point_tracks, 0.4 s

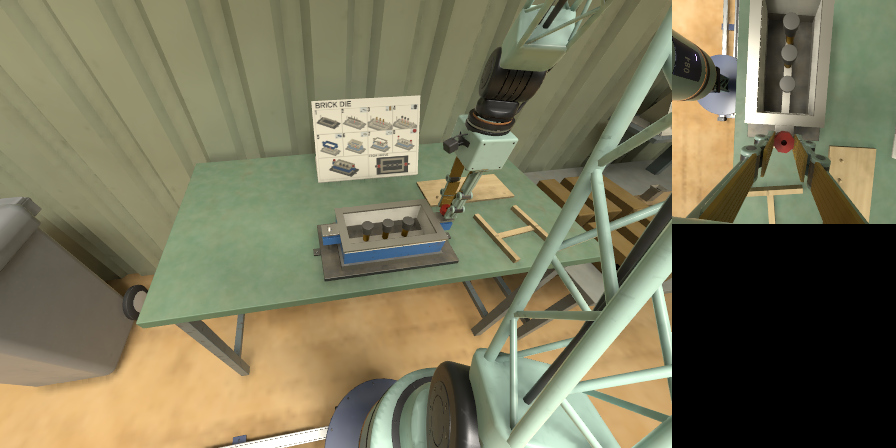R 326 -53 719, 0 67 74, -8 -74 66, 36. Base. Head -11 48. Camera 648, 0 -67 -74
0: (464.6, 170.4, 0.630)
1: (452.1, 211.7, 0.701)
2: (444.8, 198.1, 0.738)
base: (0.000, 0.000, 0.000)
head: (-0.193, 0.837)

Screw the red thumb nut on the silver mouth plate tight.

0: (464.5, 170.4, 0.630)
1: (445.9, 209.4, 0.707)
2: (450.7, 200.2, 0.732)
